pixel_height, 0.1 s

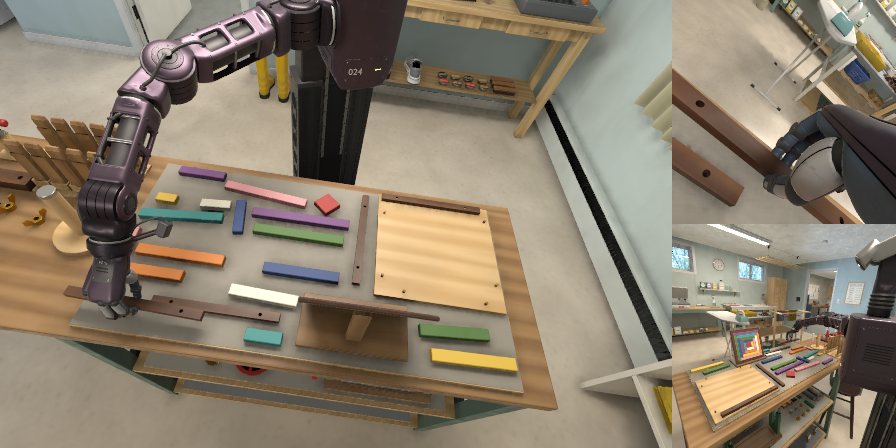R -325 601 233, 0 100 0, -13 0 -99, 13, tips 13 26 104, 20 51 105, 5 51 105, -8 34 49, -18 34 44. Base. Camera 665, 7 81 59, 100 -9 0

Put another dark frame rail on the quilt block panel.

R133301066500500500487t502518494i498491497m499491496r499501499l500500500 B500500500
